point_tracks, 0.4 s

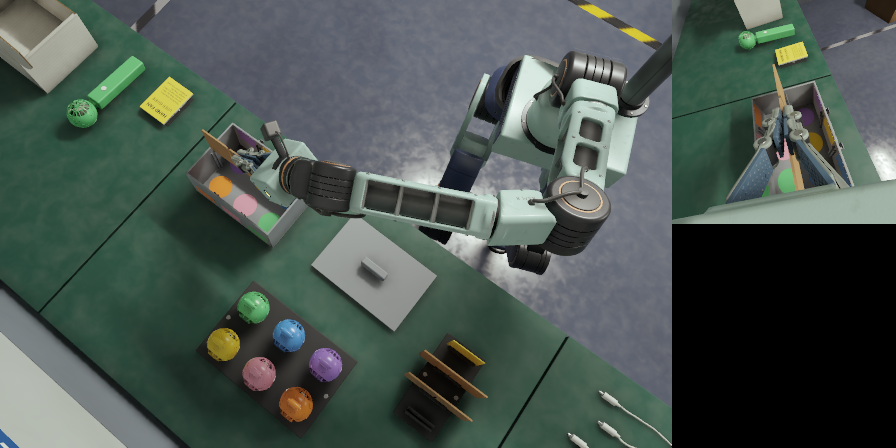R -174 -121 995, -60 -23 77, 61 -75 25, 2. Base. Camera 1083, 0 -31 -95
0: (275.1, 168.4, 0.903)
1: (238.8, 162.7, 0.992)
2: (246.3, 154.5, 0.998)
base: (0.000, 0.000, 0.000)

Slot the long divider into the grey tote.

0: (274.2, 169.0, 0.911)
1: (238.6, 163.4, 1.001)
2: (245.5, 155.8, 1.006)
